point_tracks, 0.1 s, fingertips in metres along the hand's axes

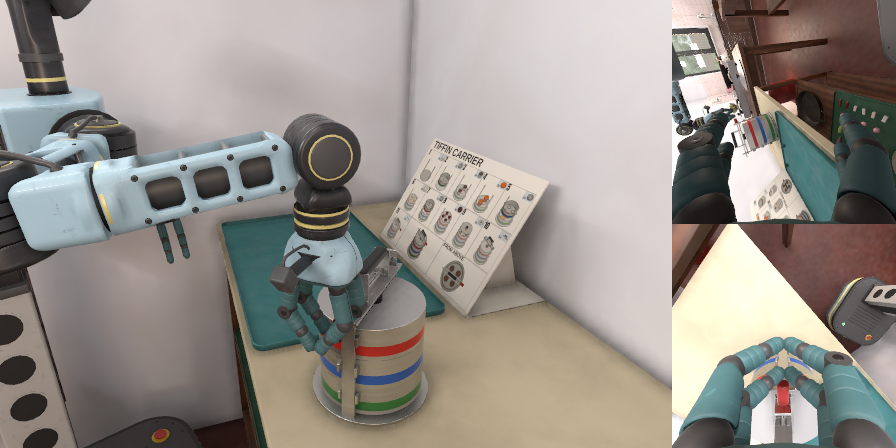R -15 130 551, 0 93 38, -90 -16 40, 0, tips 19 -7 130, 19 7 130, -19 7 130, -19 -7 130. L -368 30 1033, 39 70 -60, 0 65 76, 112, tips 19 66 131, 19 -66 131, -19 -66 131, -19 66 131. Base. Camera 523, -1 -93 -38
0: (320.8, 240.3, 0.506)
1: (330.0, 334.7, 0.548)
2: (315.0, 330.5, 0.555)
3 thumb: (0.019, -0.007, 0.130)
4 index: (0.019, 0.007, 0.130)
5 middle: (-0.019, 0.007, 0.130)
6 ring: (-0.019, -0.007, 0.130)
10: (160.8, 200.6, 1.106)
11: (177.2, 254.5, 1.083)
12: (160.9, 217.0, 0.983)
13 thumb: (0.019, 0.066, 0.131)
14 index: (0.019, -0.066, 0.131)
15 middle: (-0.019, -0.066, 0.131)
16 ring: (-0.019, 0.066, 0.131)
base: (0.000, 0.000, 0.000)

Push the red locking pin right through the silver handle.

0: (299.5, 221.4, 0.485)
1: (320.8, 323.8, 0.521)
2: (285.8, 314.2, 0.539)
3 thumb: (0.019, -0.024, 0.131)
4 index: (0.019, 0.024, 0.131)
5 middle: (-0.019, 0.024, 0.131)
6 ring: (-0.019, -0.024, 0.131)
10: (160.6, 200.6, 1.105)
11: (177.0, 254.5, 1.083)
12: (160.7, 217.0, 0.983)
